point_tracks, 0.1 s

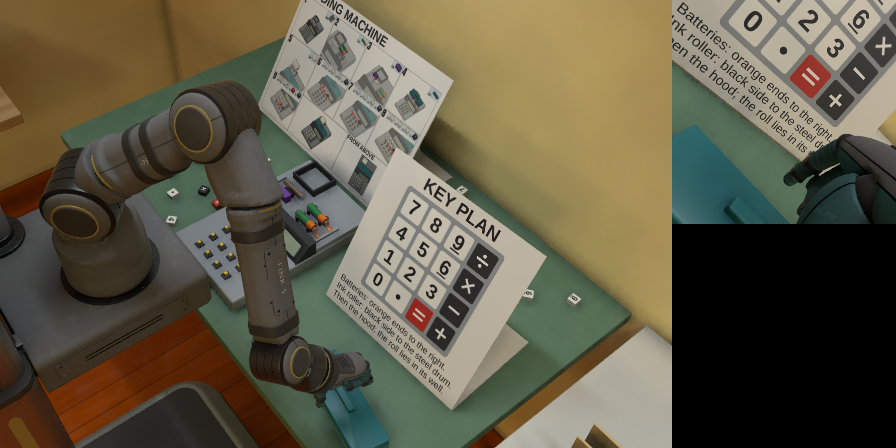R 14 253 1172, -1 66 75, 89 -34 32, 49, tips 13 -2 104, 12 82 106, 5 36 62. Base. Camera 1101, 1 -66 -75
0: (345.7, 346.4, 1.082)
1: (324.0, 398.5, 1.161)
2: (363.8, 380.1, 1.182)
3: (0.013, -0.002, 0.104)
4: (0.012, 0.082, 0.106)
5: (0.005, 0.036, 0.062)
base: (0.000, 0.000, 0.000)

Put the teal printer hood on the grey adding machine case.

0: (345.5, 354.3, 1.099)
1: (324.2, 405.2, 1.178)
2: (363.6, 386.8, 1.199)
5: (0.005, 0.036, 0.061)
